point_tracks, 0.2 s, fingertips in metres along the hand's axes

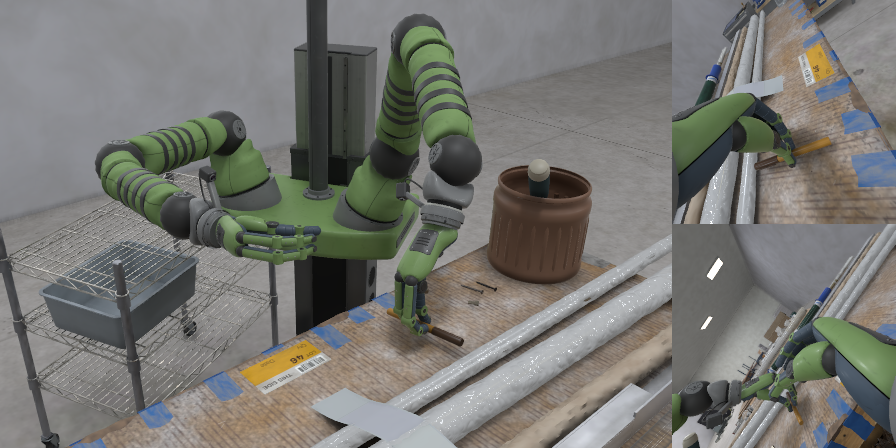R -42 19 1018, 100 3 -6, -7 38 -92, 33, tips 15 17 147, 23 64 144, 6 65 144. L 133 149 1035, 12 89 44, 57 -43 70, 6, tips 15 -30 146, 23 -50 144, 6 -52 144. Camera 1703, 0 -90 -44
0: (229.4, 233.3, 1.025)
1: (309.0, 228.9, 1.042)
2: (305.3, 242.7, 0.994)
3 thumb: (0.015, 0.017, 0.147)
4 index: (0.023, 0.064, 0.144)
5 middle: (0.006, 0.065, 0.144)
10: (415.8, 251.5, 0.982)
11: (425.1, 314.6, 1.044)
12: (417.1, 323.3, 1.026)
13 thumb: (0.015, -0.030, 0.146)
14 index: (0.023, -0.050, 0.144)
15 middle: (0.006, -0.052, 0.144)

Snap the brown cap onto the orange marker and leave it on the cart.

0: (229.4, 233.4, 1.025)
1: (309.0, 229.0, 1.042)
2: (305.4, 242.8, 0.994)
3 thumb: (0.015, 0.016, 0.147)
5 middle: (0.006, 0.064, 0.144)
10: (419.3, 260.5, 0.983)
11: (425.0, 322.4, 1.047)
12: (418.9, 329.4, 1.033)
13 thumb: (0.017, -0.047, 0.145)
14 index: (0.021, -0.041, 0.140)
15 middle: (0.006, -0.045, 0.140)
